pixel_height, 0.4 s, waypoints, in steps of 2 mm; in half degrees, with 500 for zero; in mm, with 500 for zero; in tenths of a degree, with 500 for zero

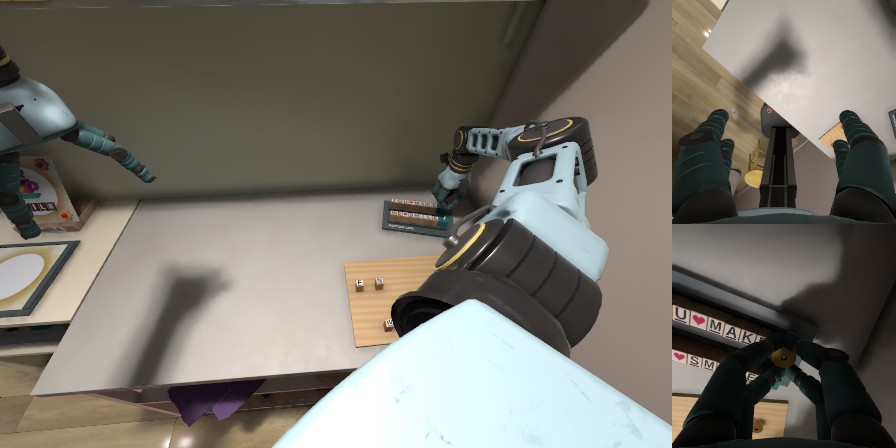R 341 589 595, 0 100 0, 98 0 20, 0, tips 19 -6 131, 19 5 131, -19 7 131, -19 -5 131. L -320 232 253, 0 100 0, 68 0 74, 112, tips 19 66 131, 19 -66 131, -19 -66 131, -19 66 131. Base. Camera 1457, 0 76 65, 100 0 0

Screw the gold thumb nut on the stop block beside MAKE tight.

R444201434500623499500t500509495i500486493m500487494r500512494 L086191613500500500500 B500500500
